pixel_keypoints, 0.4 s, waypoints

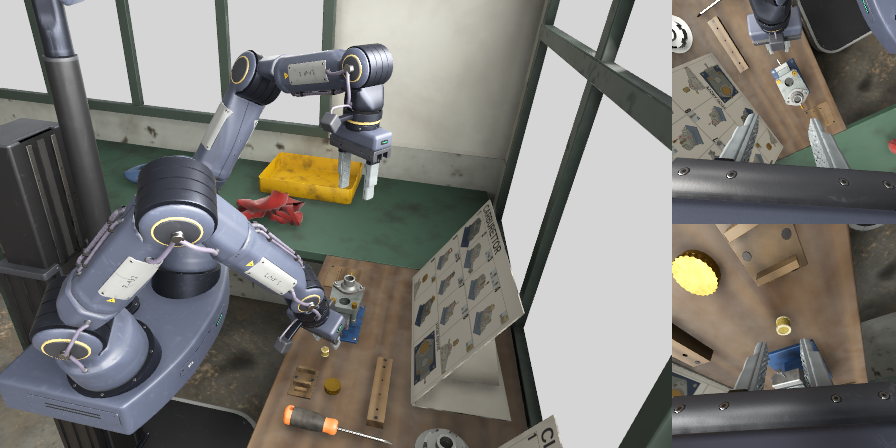R -20 246 997, 19 60 78, -84 -31 45, 34. L 38 -71 888, -6 86 50, -69 -40 60, 54. Base. Camera 757, 5 -86 -50

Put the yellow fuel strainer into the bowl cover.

R476642509499686508479671508 L524354500505435500533454500 B500501500
